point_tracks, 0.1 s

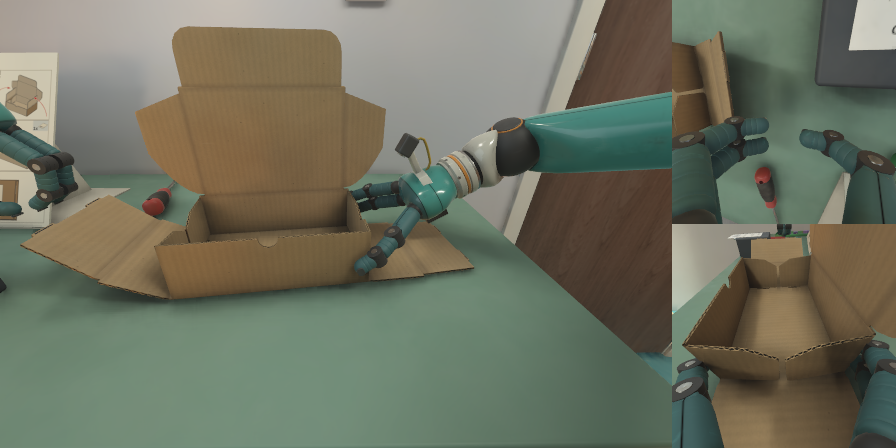R 21 9 380, -88 46 14, -11 -47 88, 126, tips 0 -84 139, 12 79 142, -12 78 143. L -375 -16 331, 24 86 45, -97 26 2, 30, tips 0 24 130, 12 -23 131, -12 -23 131. Base. Head -7 28. Camera 219, 0 -88 -47
0: (427.5, 189.2, 0.363)
1: (359.5, 259.8, 0.316)
2: (343.0, 208.1, 0.444)
3: (0.000, -0.084, 0.139)
4: (0.012, 0.079, 0.142)
5: (-0.012, 0.078, 0.143)
10: (-53.0, 108.3, 0.277)
11: (15.2, 214.9, 0.332)
12: (52.6, 204.6, 0.331)
13: (0.000, 0.024, 0.130)
14: (0.012, -0.023, 0.131)
15: (-0.012, -0.023, 0.131)
base: (0.000, 0.000, 0.000)
head: (-0.118, 0.488)

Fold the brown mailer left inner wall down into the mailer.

0: (426.9, 191.0, 0.365)
1: (359.4, 261.4, 0.316)
2: (342.9, 210.6, 0.445)
3: (0.000, -0.064, 0.147)
4: (0.012, 0.059, 0.148)
5: (-0.012, 0.059, 0.149)
10: (-29.0, 144.2, 0.292)
11: (34.0, 240.1, 0.348)
12: (69.5, 230.0, 0.347)
